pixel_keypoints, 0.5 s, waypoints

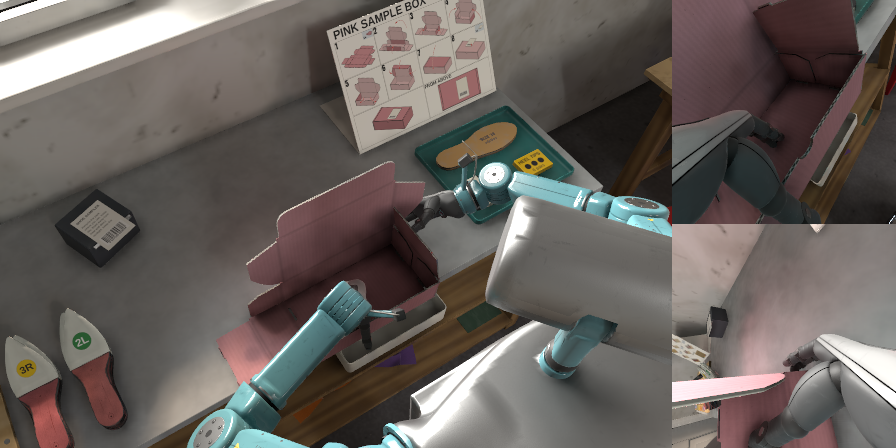R 131 10 1285, -72 54 -43, -50 1 86, 91, tips 15 -5 124, 21 102 125, 4 102 125. L 53 190 1230, 20 67 72, 13 71 -69, 96, tips 15 8 123, 21 -105 125, 4 -106 125. Base. Camera 1931, 0 -57 -82

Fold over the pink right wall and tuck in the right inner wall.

R604466473569523495548508497t500501500i500499500m498491501 L515593506531683504521616503t500502500i500499500m498491499 B500500500
